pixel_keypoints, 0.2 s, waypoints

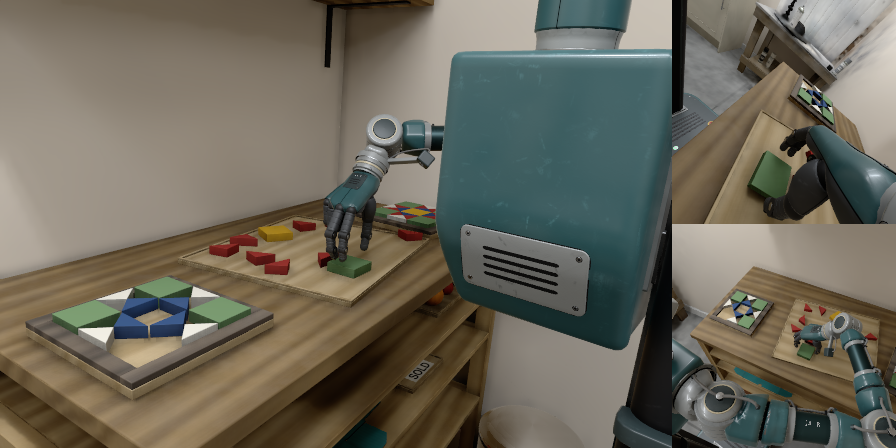R 29 44 922, -7 97 25, -58 16 -80, 68, tips 15 5 125, 24 88 125, 6 88 125, -10 41 66, -21 39 59. Base. Camera 330, 5 -96 -26

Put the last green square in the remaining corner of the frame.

R520437500528527500501541500t500500500i500500500r500500500l500500500 B500500500
